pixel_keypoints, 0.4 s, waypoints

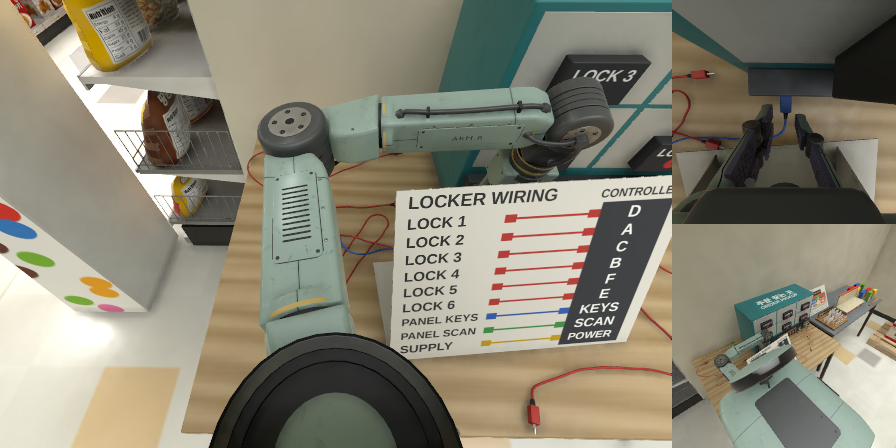R 303 -41 622, 0 39 92, 100 0 0, 28. Base. Head 0 53. Camera 566, 0 -60 -80

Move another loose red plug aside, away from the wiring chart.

R628419572598468560624481538
